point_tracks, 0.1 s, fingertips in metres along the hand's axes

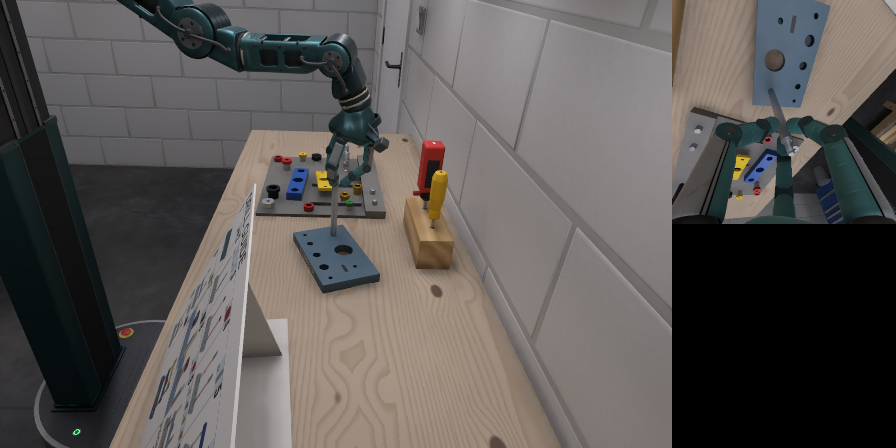R 3 -94 928, -29 83 48, -96 -24 -16, 14, tips 0 -15 152, 10 6 152, -16 9 154. Base. Camera 547, 4 -86 -51
0: (354.4, 123.5, 0.871)
1: (344.2, 179.8, 0.930)
2: (328.7, 175.7, 0.925)
3 thumb: (0.000, -0.015, 0.152)
4 index: (0.010, 0.006, 0.152)
5 middle: (-0.016, 0.009, 0.154)
base: (0.000, 0.000, 0.000)

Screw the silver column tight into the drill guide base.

0: (354.1, 123.5, 0.873)
1: (345.4, 180.1, 0.934)
2: (326.5, 174.9, 0.927)
3 thumb: (0.000, -0.019, 0.152)
4 index: (0.016, 0.009, 0.151)
5 middle: (-0.019, 0.011, 0.152)
